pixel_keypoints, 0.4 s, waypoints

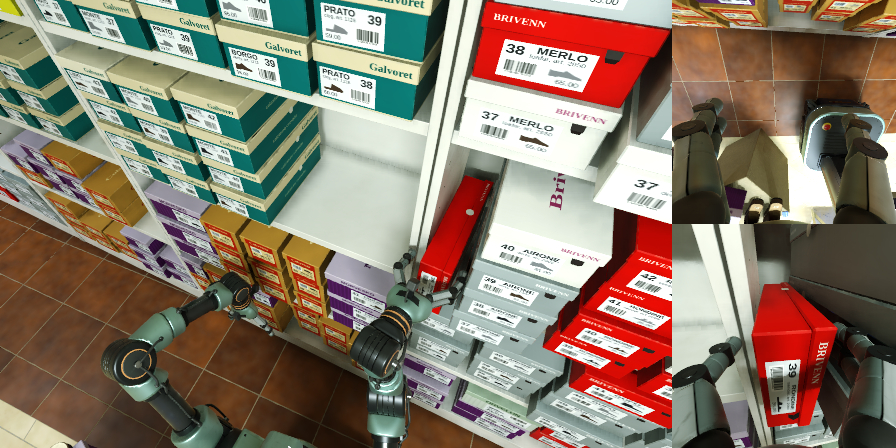R 209 91 860, 59 -59 55, 81 40 -43, 96, tips 0 -57 146, 12 57 146, -12 56 147. L -277 325 1334, 5 62 78, 89 33 -31, 126, tips 0 75 145, 12 -74 147, -12 -74 147. Camera 1886, -5 -62 -79

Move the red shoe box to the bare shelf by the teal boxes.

R572620502577545499623578505t500507500i500493500m500492500 L407621500434660500397633500
